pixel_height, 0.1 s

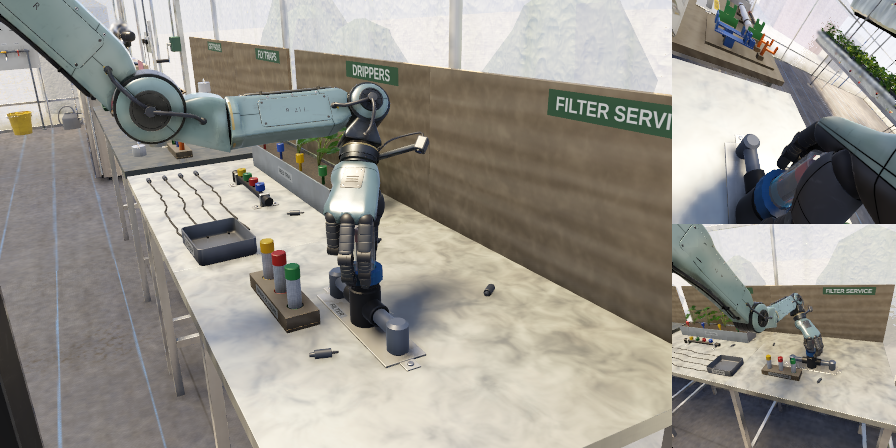R 26 394 867, 0 100 0, -27 0 -96, 63, tips 20 15 149, 31 97 150, 8 98 150, -14 48 80. Base. Camera 500, -2 35 94, 100 5 0

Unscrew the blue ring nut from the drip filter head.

R363265106501500501494t500503500i500497500m500496500r500500499 B500500500
